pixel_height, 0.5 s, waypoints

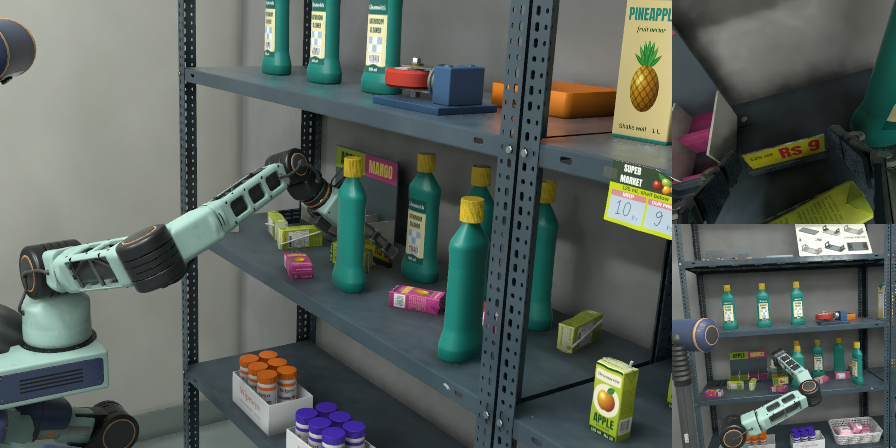R 99 493 1719, 65 64 41, 53 0 -85, 104. Base. Camera 532, 1 25 97, 100 -3 0

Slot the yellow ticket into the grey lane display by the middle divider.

R374243040500500500484
